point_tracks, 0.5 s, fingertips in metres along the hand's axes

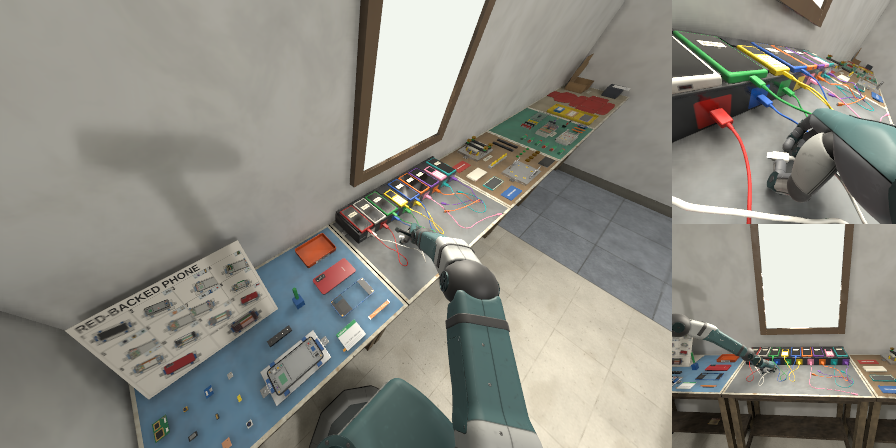R 310 64 1027, -28 45 85, 57 -63 53, 8, tips 18 30 107, 18 64 108, 6 43 74. Base. Head 52 50. Camera 825, 0 -64 -77
0: (418.0, 225.3, 0.926)
1: (401.2, 238.9, 1.020)
2: (403.7, 234.9, 1.035)
3 thumb: (0.018, 0.030, 0.107)
4 index: (0.018, 0.064, 0.108)
5 middle: (0.006, 0.043, 0.074)
base: (0.000, 0.000, 0.000)
head: (0.908, 0.873)

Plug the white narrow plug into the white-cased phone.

0: (416.8, 224.2, 0.930)
1: (401.6, 239.4, 1.022)
2: (403.7, 235.2, 1.037)
3 thumb: (0.018, 0.031, 0.107)
4 index: (0.018, 0.063, 0.108)
